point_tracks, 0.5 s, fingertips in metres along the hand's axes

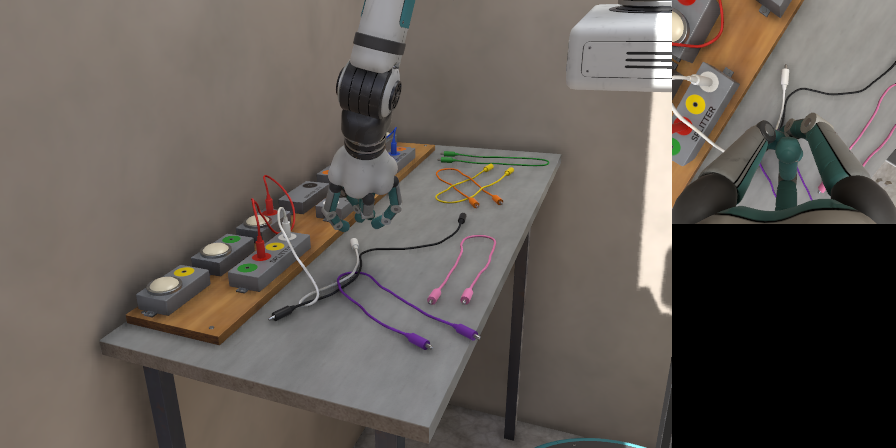R 39 -9 1031, -2 68 73, 71 53 -47, 30, tips 0 21 115, -5 5 131, 15 22 147, 15 -16 88, -25 -8 147. Base. Camera 473, -5 -92 -38
0: (362.7, 161.6, 0.944)
1: (347.7, 209.3, 1.043)
2: (370.1, 225.5, 1.019)
3 thumb: (0.000, 0.021, 0.115)
4 index: (-0.005, 0.005, 0.131)
5 middle: (0.015, 0.022, 0.147)
6 ring: (0.015, -0.016, 0.088)
7 little: (-0.025, -0.008, 0.147)
base: (0.000, 0.000, 0.000)

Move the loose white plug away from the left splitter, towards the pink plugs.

0: (362.6, 161.5, 0.944)
1: (348.7, 210.1, 1.042)
2: (368.9, 224.7, 1.021)
3 thumb: (0.000, 0.026, 0.108)
4 index: (-0.015, 0.005, 0.119)
5 middle: (0.008, 0.012, 0.147)
6 ring: (0.012, -0.017, 0.093)
7 little: (-0.014, -0.005, 0.147)
